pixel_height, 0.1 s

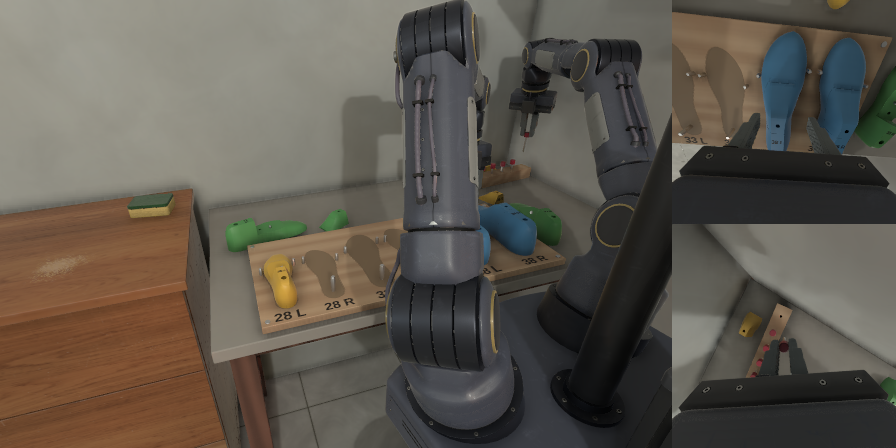R 560 339 1135, 13 98 17, 79 0 -61, 13. L 264 380 784, 2 100 -7, 96 0 29, 67. Base. Camera 499, -2 49 87, 100 3 0

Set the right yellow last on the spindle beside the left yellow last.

R526132170500485500487 L452187119509497500492 B500500500
